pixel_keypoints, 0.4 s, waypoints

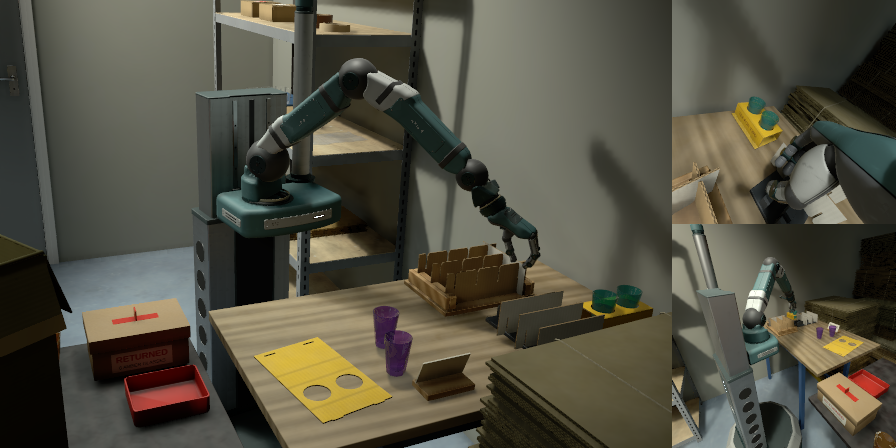R 441 84 1636, 14 87 47, 76 21 -61, 20, tips 15 29 124, 21 65 125, 4 64 126. Base. Camera 760, 4 -94 -34

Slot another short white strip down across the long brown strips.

R688515450695569459709580449t500500500i500500500m500500500 B500500500
